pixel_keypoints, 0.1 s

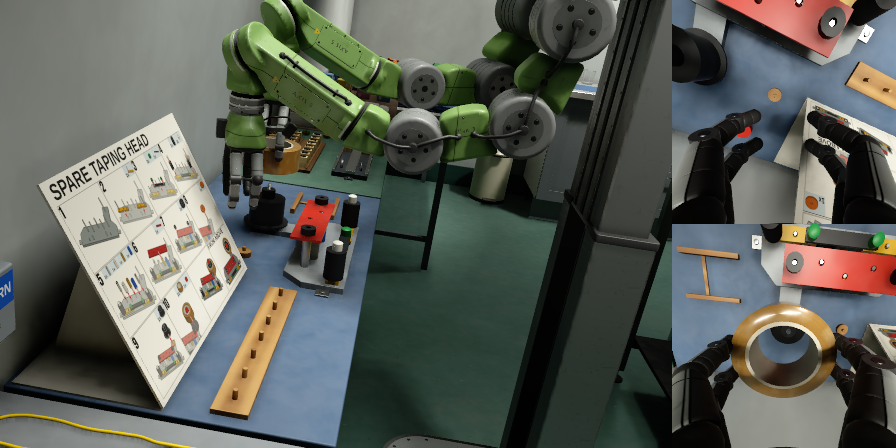R -128 -158 1347, -13 92 36, 1 36 -93, 102, tips 19 -60 147, 18 58 147, -18 59 147, -18 -58 147. L -171 -53 1200, -12 93 36, 26 38 -89, 51, tips 19 33 147, 18 -34 147, -18 -33 147, -18 33 147. Base. Camera 525, 13 -93 -35

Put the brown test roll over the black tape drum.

R441314501438392496433414506t500531500i500453495m500453496r500547495 L409357500407464502401446498t500500500i500500500m500500500r500500500 B500500500
